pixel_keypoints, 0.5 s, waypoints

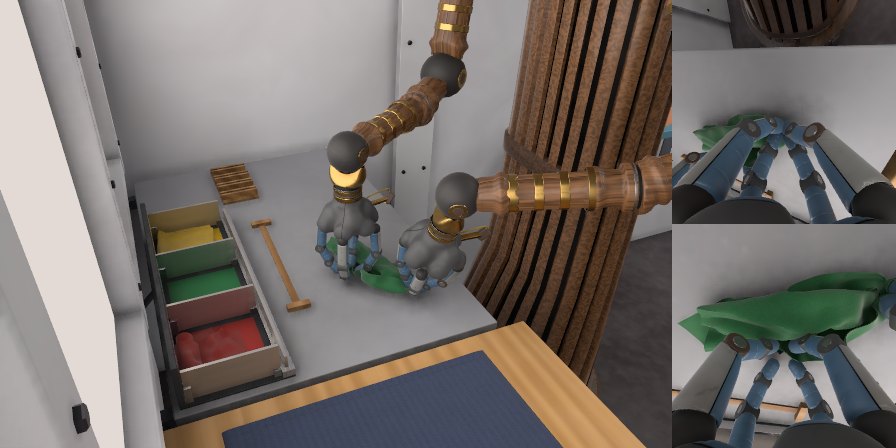R 28 96 1280, 2 84 54, -21 53 -82, 27, tips 0 -23 179, 23 0 179, 0 23 179, -24 0 179. L 172 127 1217, -15 62 77, 89 42 -17, 0, tips 0 7 180, 12 1 180, 1 -13 181, -11 -1 181. Base. Camera 794, -2 -84 -54

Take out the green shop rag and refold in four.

R511495500513557493511568507t500512499i491500500m500489500r511500500 L595538500583590500576585500t500485491i480500488m499524485r525500485 B500500500
